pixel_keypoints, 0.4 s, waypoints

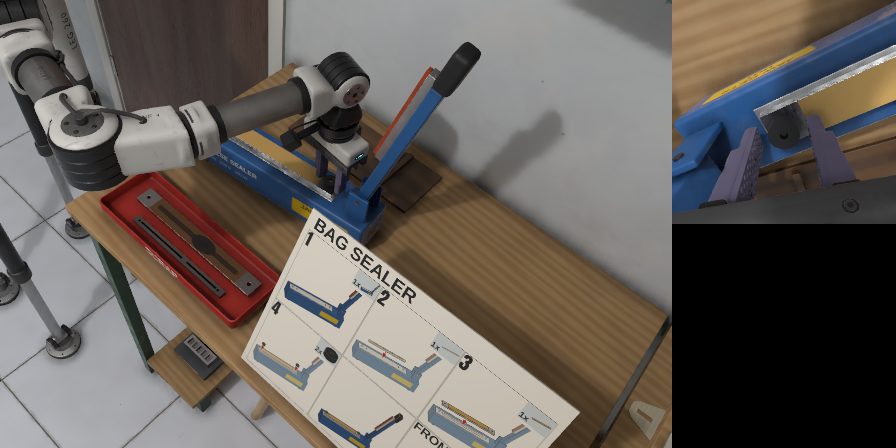R -9 -81 1064, -8 59 81, -67 -63 39, 38. Base. Camera 1725, 9 -59 -81

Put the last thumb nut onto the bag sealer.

R489319507498407508469379506 B500500500
